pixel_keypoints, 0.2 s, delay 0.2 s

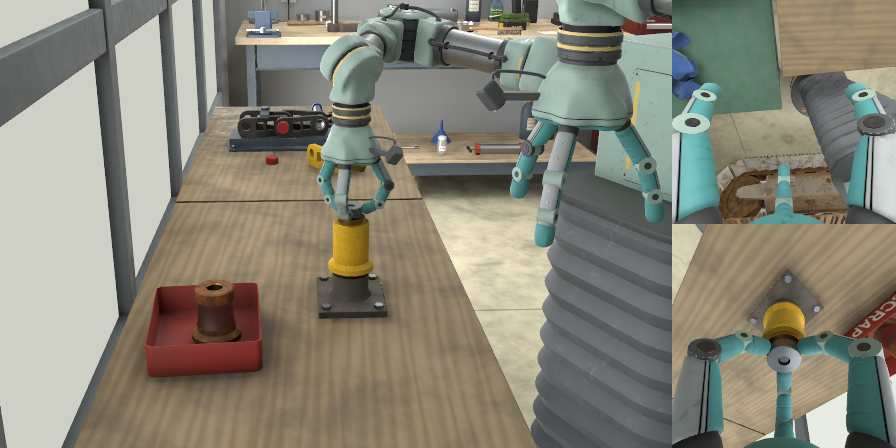R 24 -16 1339, 0 94 34, -97 9 -24, 33, tips 0 -25 133, 22 12 133, -21 12 133. L 239 -16 842, 0 94 35, -46 -31 83, 142, tips 0 82 147, 71 -41 147, -71 -41 147. Base. Camera 1448, 0 -94 -34

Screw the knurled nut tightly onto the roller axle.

R514376500523487487506481513t500515491i479488484m519488485 L745300500 B500500500
